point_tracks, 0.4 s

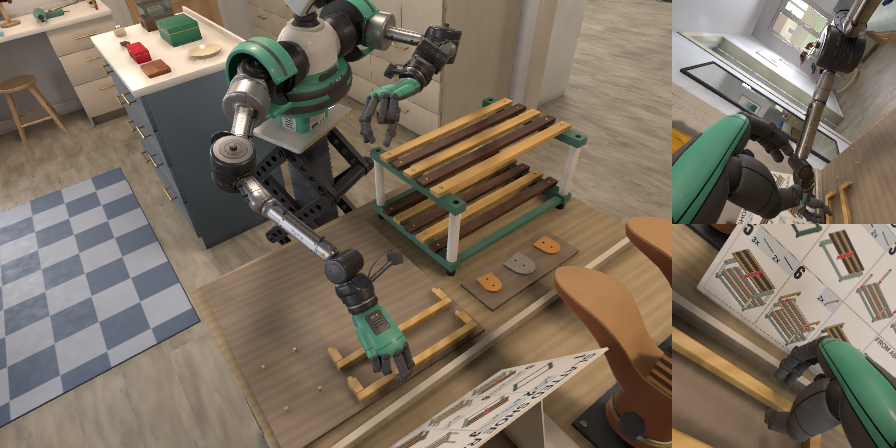R 113 274 882, 16 80 58, 50 44 -75, 35, tips 15 22 125, 24 72 126, 7 72 126, -10 40 66, -21 40 59. L 90 -181 952, -14 99 10, 78 5 63, 34, tips 15 -22 125, 24 -71 126, 7 -71 125, -10 -40 66, -22 -39 60. Base. Camera 839, -11 -76 -65
0: (386.8, 321.8, 0.813)
1: (384.6, 354.2, 0.902)
2: (401.4, 372.9, 0.861)
3: (0.015, 0.022, 0.125)
4: (0.024, 0.072, 0.126)
5: (0.007, 0.072, 0.126)
6: (-0.010, 0.040, 0.066)
7: (-0.021, 0.040, 0.059)
10: (386.1, 79.3, 0.940)
11: (386.5, 139.3, 0.969)
12: (368.2, 135.2, 0.935)
13: (0.015, -0.022, 0.125)
14: (0.024, -0.071, 0.126)
15: (0.007, -0.071, 0.125)
16: (-0.010, -0.040, 0.066)
17: (-0.022, -0.039, 0.060)
base: (0.000, 0.000, 0.000)

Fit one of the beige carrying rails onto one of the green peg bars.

0: (387.6, 328.6, 0.827)
1: (385.1, 359.8, 0.917)
2: (401.6, 378.5, 0.876)
3: (0.015, 0.021, 0.125)
7: (-0.021, 0.039, 0.059)
10: (386.2, 79.4, 0.940)
11: (386.7, 139.4, 0.969)
12: (368.3, 135.2, 0.935)
17: (-0.021, -0.039, 0.060)
